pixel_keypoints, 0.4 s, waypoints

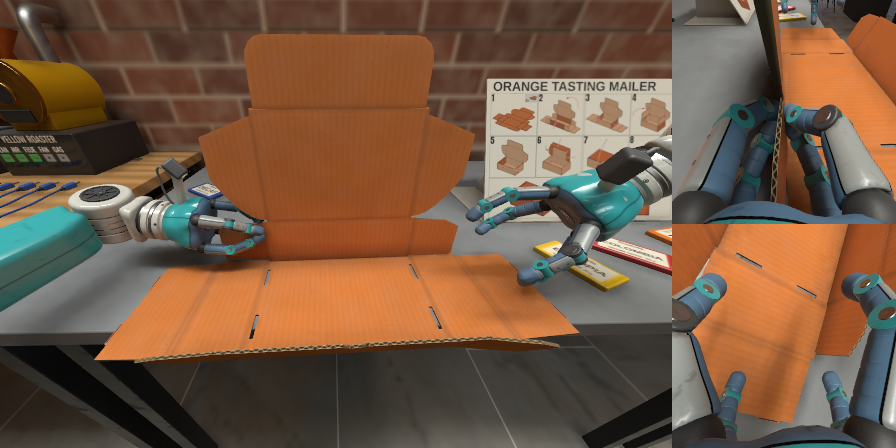R 222 32 299, -71 58 40, 19 -39 90, 108, tips 0 -61 123, 61 0 123, 0 60 123, -61 0 123. L -124 12 355, 99 13 10, 12 -21 -97, 0, tips 0 5 122, 8 0 123, 0 -8 121, -6 0 123. Base. Head 0 33. Camera 1045, 0 -84 -54

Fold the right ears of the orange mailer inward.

R732437556654563596627495566t500500500i500500499m500501499r500500500 L342495502420509510422512497t499470472i464504468m498523484r535504465 B500500500 E499500
